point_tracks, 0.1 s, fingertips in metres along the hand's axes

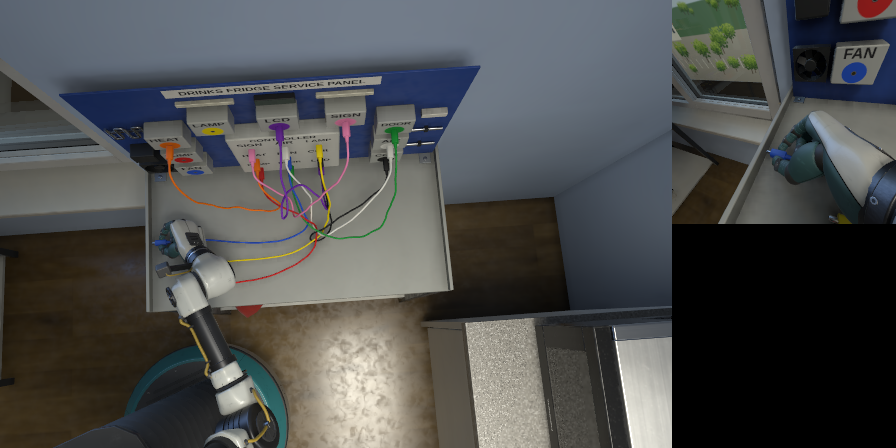R -404 42 1271, -68 18 71, -8 -98 17, 1, tips 18 35 123, 16 57 124, 7 44 67, -10 41 59, -21 41 54. Base. Camera 1270, 0 -18 -98
0: (187.7, 232.4, 1.186)
1: (162.7, 245.3, 1.270)
2: (162.4, 236.4, 1.273)
3 thumb: (0.018, 0.035, 0.123)
4 index: (0.016, 0.057, 0.124)
5 middle: (0.007, 0.044, 0.067)
6 ring: (-0.010, 0.041, 0.059)
7 little: (-0.021, 0.041, 0.054)
base: (0.000, 0.000, 0.000)

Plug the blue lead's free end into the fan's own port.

0: (187.6, 232.3, 1.183)
1: (162.7, 245.2, 1.267)
2: (162.4, 236.7, 1.270)
3 thumb: (0.016, 0.046, 0.119)
4 index: (0.018, 0.047, 0.120)
5 middle: (0.007, 0.044, 0.065)
6 ring: (-0.010, 0.042, 0.057)
7 little: (-0.021, 0.040, 0.053)
